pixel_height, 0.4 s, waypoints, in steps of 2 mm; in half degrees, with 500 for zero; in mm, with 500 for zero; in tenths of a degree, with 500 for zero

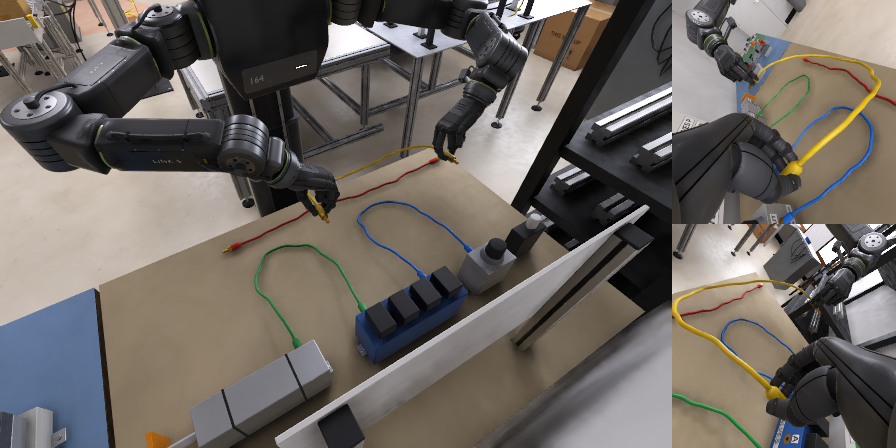R -47 466 433, 12 98 -15, 87 -3 50, 9, tips 12 27 105, 20 49 106, 5 48 105, -9 36 47, -18 35 43. L 227 466 587, 6 98 -18, 87 4 49, 9, tips 13 -28 104, 21 -50 105, 5 -49 105, -9 -36 47, -18 -35 43. Base. Camera 1505, -3 77 64, 100 4 0

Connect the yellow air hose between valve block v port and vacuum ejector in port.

R325206519500498499491t502524491i498489496m500489494r500500500l500500500 L445154519499502500491t501485495i498508497m500507497r500500500l500500500 B500500500
